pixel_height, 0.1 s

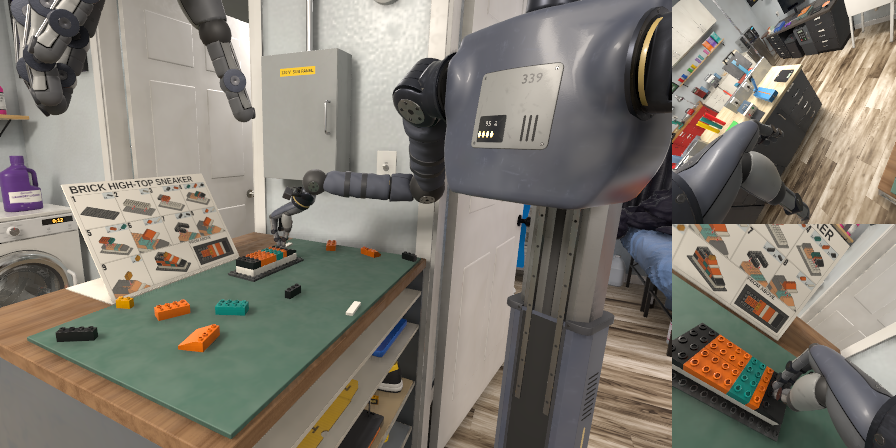R -163 300 1126, -5 100 1, -86 -5 51, 0, tips 14 39 125, 23 47 124, 6 50 126, -10 40 66, -21 39 60. L -121 -26 272, 0 100 0, 84 0 54, 96, tips 15 12 123, 21 -106 124, 4 -106 125, -13 -107 122, -28 -104 102. Base. Camera 371, 0 21 98, 100 -2 0

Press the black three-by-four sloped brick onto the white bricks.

R283244062498500495500t501505498i501502501m500498499r500500497l500500497 L153099398500500500500 B500500500
